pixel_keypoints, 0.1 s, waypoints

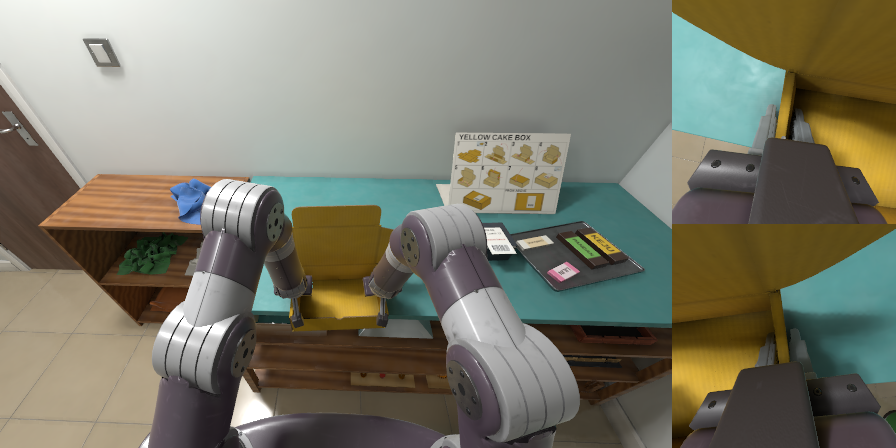R 129 189 838, 8 29 95, 99 -14 -4, 18. L -117 190 827, -7 30 95, 100 3 7, 22. Base. Camera 1540, 0 -72 -69

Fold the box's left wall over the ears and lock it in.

R544593507538597507547594507 L458590498463595498455595499 B500500500
